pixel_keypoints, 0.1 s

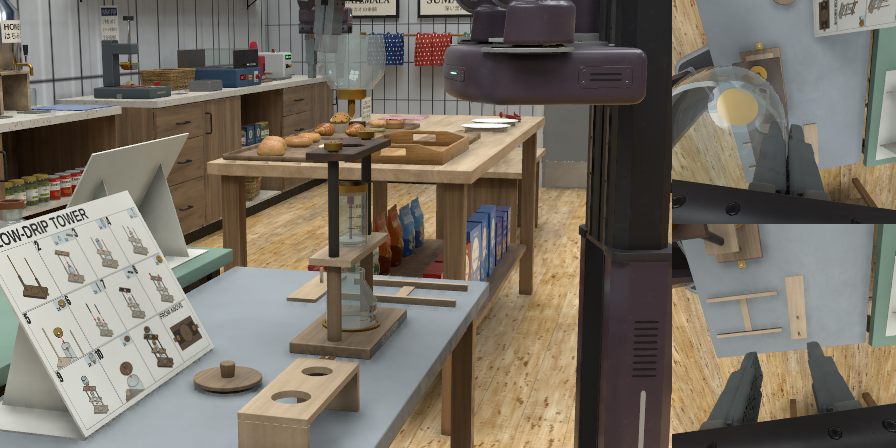R -19 -294 2055, 1 98 18, -97 -3 22, 44. L -16 -289 1720, -9 97 23, -82 -21 54, 6. Base. Camera 527, -1 -98 -18

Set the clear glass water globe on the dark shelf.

R489178500 L497133529487232529496234530 B500500500
